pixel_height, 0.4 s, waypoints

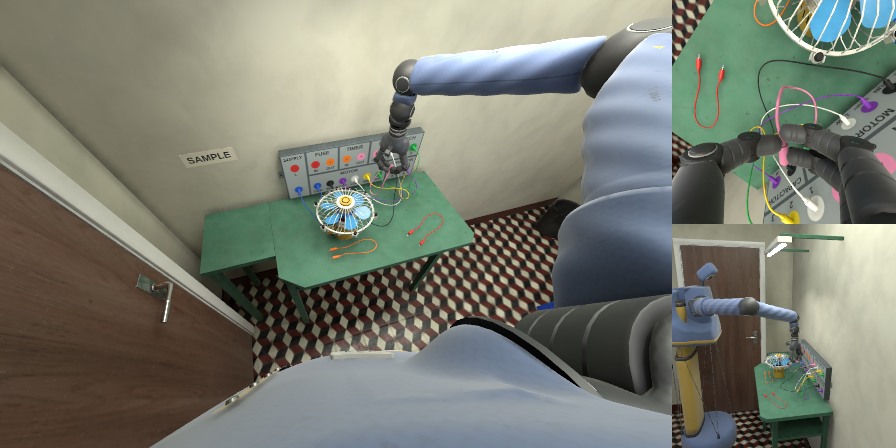R 224 620 756, 4 100 7, -83 -1 55, 0, tips 0 -14 158, 15 4 159, -15 14 161. Base. Head -12 53. Camera 855, 0 80 60, 100 0 0

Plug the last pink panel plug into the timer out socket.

R370163223503436499500t500512493i500490494m500487493 B500500500
